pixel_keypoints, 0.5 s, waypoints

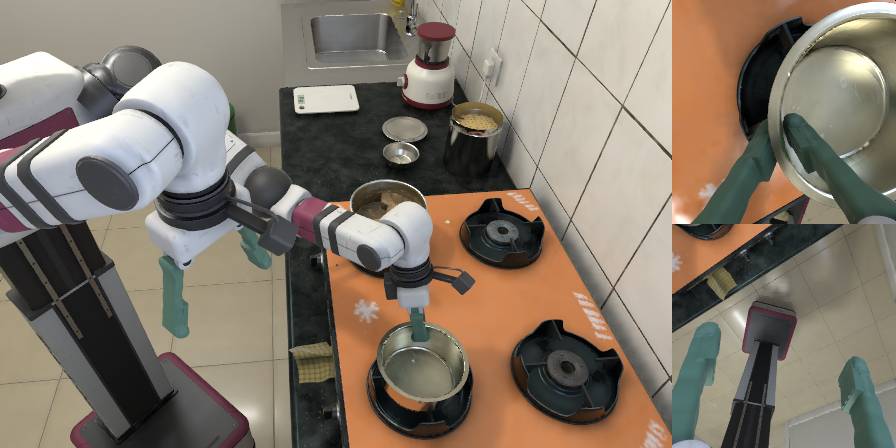R -123 67 530, 0 71 70, -63 54 -55, 100. L 144 183 858, 19 84 50, -12 53 -84, 2. Camera 834, 0 -71 -70

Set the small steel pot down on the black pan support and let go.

R362468500 L574577505583665506582654501
